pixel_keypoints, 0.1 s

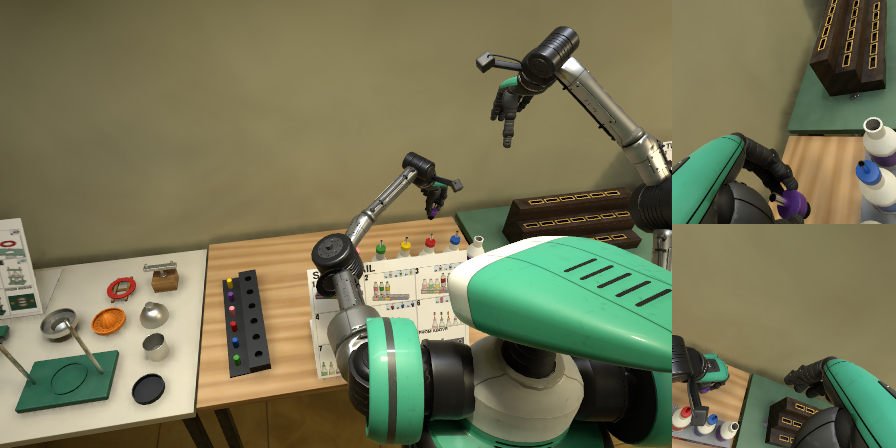R 353 -204 903, 1 75 66, 10 -65 75, 96, tips 15 -12 123, 21 106 124, 4 106 125, -13 107 122, -28 104 102. L 283 -45 1238, 0 75 66, -63 51 -58, 20, tips 15 -29 124, 24 -63 125, 6 -64 125, -10 -42 56, -22 -42 51. Base. Camera 1049, 0 -75 -66

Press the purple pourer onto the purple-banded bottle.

R679273500 L622427494612480498615473491t503475491i498513496m500512496r500500500l500500500 B500500500
